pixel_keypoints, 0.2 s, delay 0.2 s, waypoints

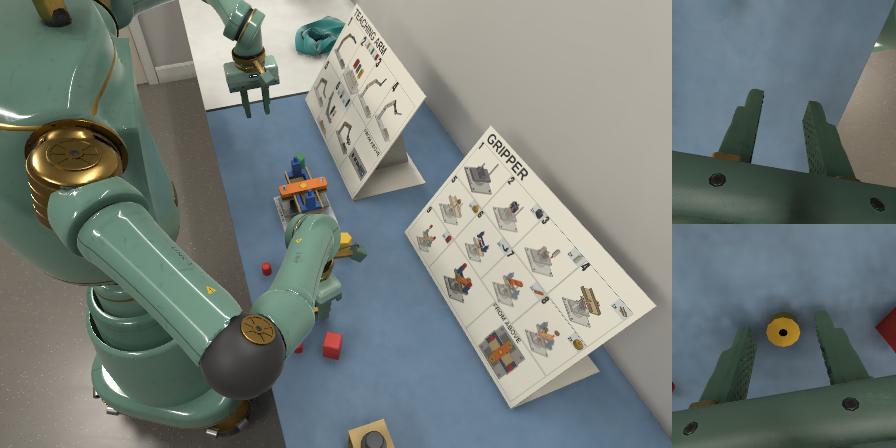R -40 157 940, -1 64 77, 54 65 -54, 48. L -184 -267 1116, 0 63 78, -95 24 -20, 33. Base. Camera 847, 0 -64 -77

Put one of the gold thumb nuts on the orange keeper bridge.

R478567503474609494484628513 L415260500410331499432324500 B500501500
